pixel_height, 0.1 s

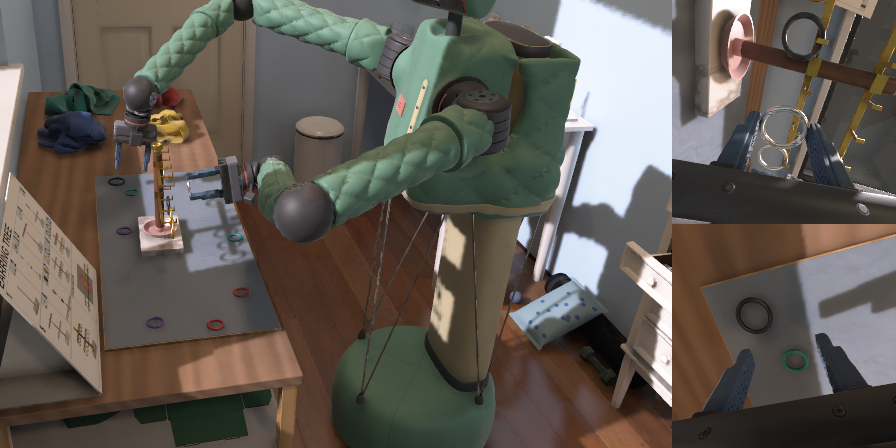R -495 902 1874, -15 99 -5, 95 16 28, 62. L -293 853 1676, -95 14 -27, -13 -99 -3, 47. Base. Camera 973, 4 49 87, 100 -8 0

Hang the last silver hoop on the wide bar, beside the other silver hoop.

R118163066504499487500 L183179125497500512490 B500500500
